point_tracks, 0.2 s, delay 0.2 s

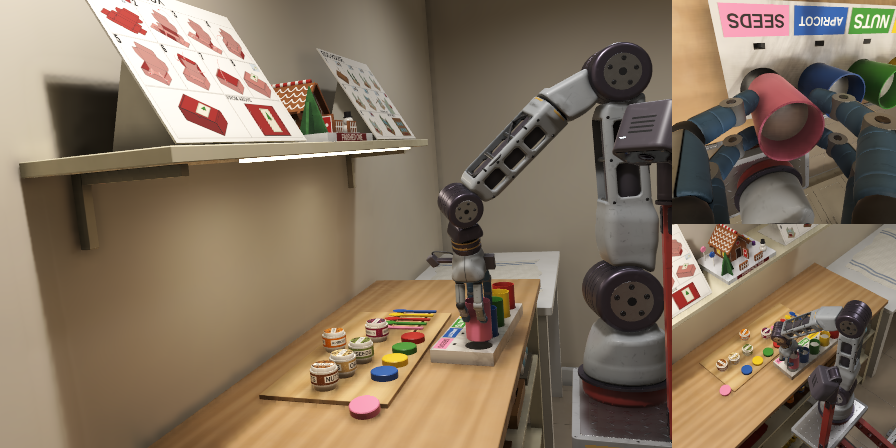R 308 185 1321, 23 89 40, 36 -46 81, 41, tips 19 -28 146, 18 29 146, -18 30 146, -18 -29 146. Base. Camera 467, -9 -99 -11
0: (468.2, 260.3, 1.273)
1: (473.4, 315.8, 1.296)
2: (478.2, 300.0, 1.346)
3: (0.019, -0.028, 0.146)
4: (0.018, 0.029, 0.146)
5: (-0.018, 0.030, 0.146)
6: (-0.018, -0.029, 0.146)
base: (0.000, 0.000, 0.000)

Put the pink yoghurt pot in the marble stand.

0: (467.3, 264.5, 1.276)
1: (473.1, 318.5, 1.302)
2: (476.8, 306.8, 1.339)
3: (0.019, -0.022, 0.145)
4: (0.018, 0.021, 0.145)
5: (-0.018, 0.022, 0.144)
6: (-0.018, -0.020, 0.145)
